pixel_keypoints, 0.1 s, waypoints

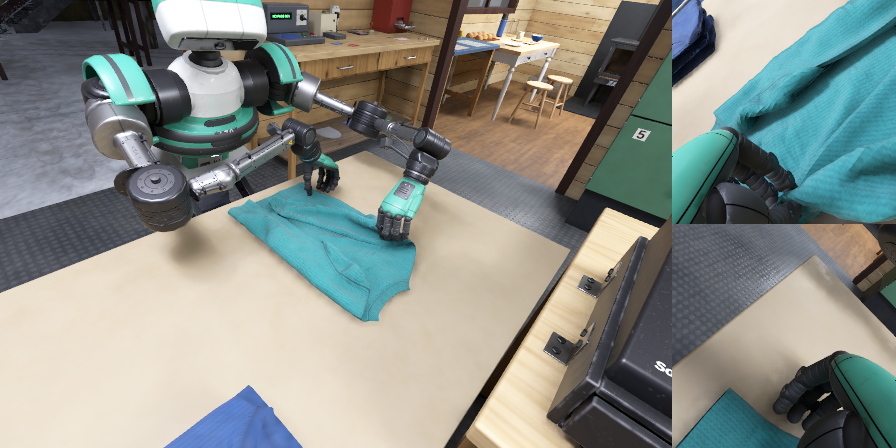R -60 -101 973, -12 82 57, 58 -41 70, 33, tips 15 23 124, 21 71 125, 4 71 125, -13 70 122, -28 71 109. L 123 19 805, -4 76 64, 63 -48 61, 0, tips 18 -45 122, 23 -58 127, 3 -52 124, -13 -49 122, -28 -51 109. Base. Camera 1331, 9 -79 -61

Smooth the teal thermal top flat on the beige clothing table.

R481389500474450510481445490t502521494i500489497m501494498r500496500l500496500 L558448501553507500548514499t502474486i497524490m502507496r500500500l500499500
